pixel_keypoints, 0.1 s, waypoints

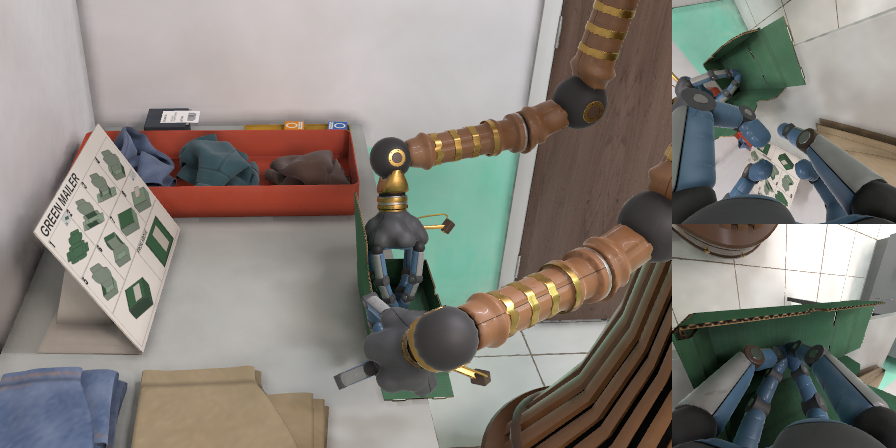R 120 153 1557, 5 100 7, -63 9 -77, 0, tips 0 -5 178, 11 1 181, 3 12 181, -7 5 179. L 79 215 1260, -21 25 94, 41 90 -15, 15, tips 0 0 178, 34 0 132, 0 -34 132, -34 0 132. Base. Camera 976, 2 -85 -53

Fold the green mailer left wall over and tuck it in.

R557529502563617504555620501t500527479i455499462m497454463r542495465 L561695534540723529539694531t500500500i500500500m500500500r500500500 B500500500
